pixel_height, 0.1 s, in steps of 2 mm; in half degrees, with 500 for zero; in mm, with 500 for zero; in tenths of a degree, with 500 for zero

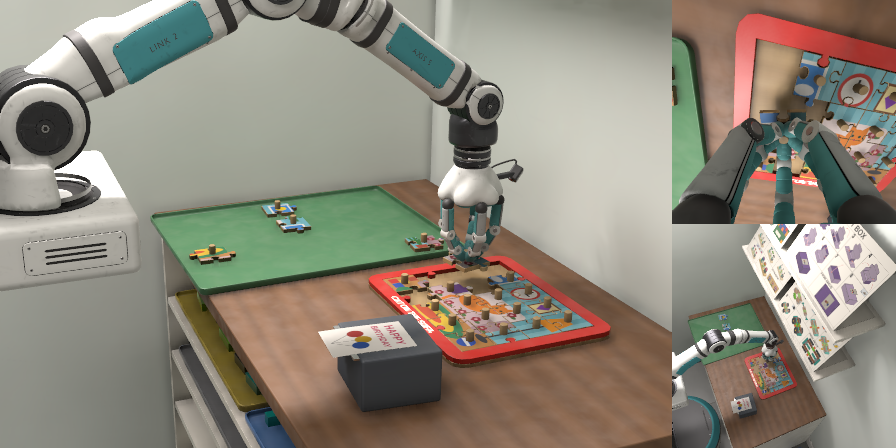R 216 598 1509, 0 100 0, -36 0 -93, 6, tips 0 -10 146, 10 -3 147, 6 9 147, -7 10 147, -11 -4 146. Base. Camera 1423, 0 34 94, 100 0 0

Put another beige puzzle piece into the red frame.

R479261407500519500501t500517490i476508482m486479483r515480483l522508484 B500500500
